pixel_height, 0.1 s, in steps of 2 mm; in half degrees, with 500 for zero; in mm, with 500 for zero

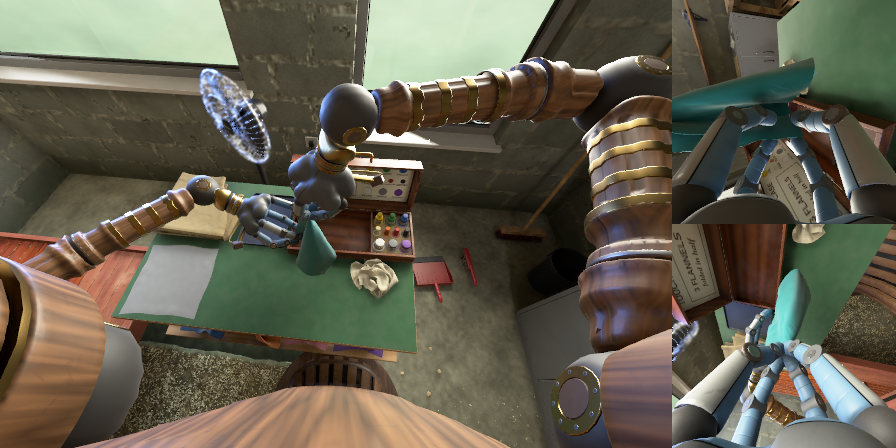R -61 499 353, -28 96 9, -63 -11 -77, 0, tips 0 -10 180, 11 0 182, 1 9 179, -12 4 179. L -115 679 400, 86 47 -18, -47 63 -62, 36, tips 0 28 179, 28 0 179, 0 -28 179, -27 0 179. Camera 1707, 0 85 53, 100 0 0

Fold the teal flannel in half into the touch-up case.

R309209604t500514492i477500486m499483489r518496489 L297231514500500500488t500494500i495500500m500506500r505500500
